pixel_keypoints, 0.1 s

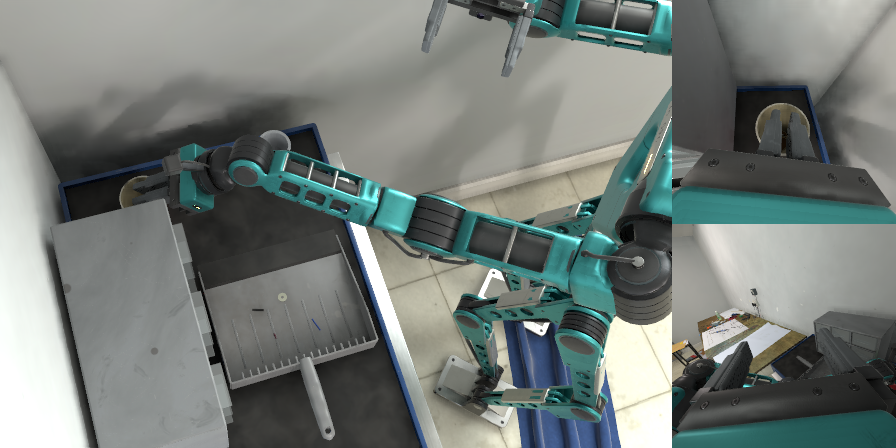R 167 -216 1069, -32 90 -29, -95 -31 8, 94. L -307 -47 1360, -86 23 45, -6 -93 35, 13. Camera 1373, 10 -36 -93

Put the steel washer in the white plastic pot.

L368425497
